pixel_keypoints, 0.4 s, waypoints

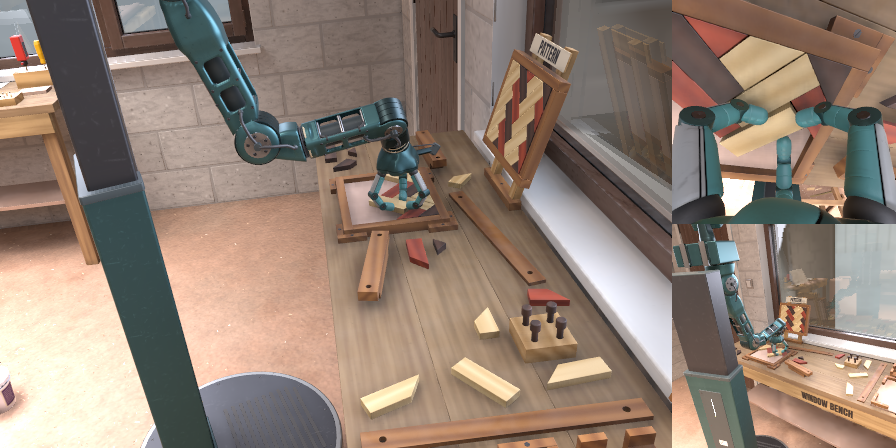R 149 -38 1392, 12 89 43, -20 45 -87, 35, tips 0 -29 136, 20 12 136, -22 13 137. Base. Camera 1479, -10 -87 -48

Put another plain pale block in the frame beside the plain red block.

R562400501567468496565480506t500503499i499499499m503497498 B500500500
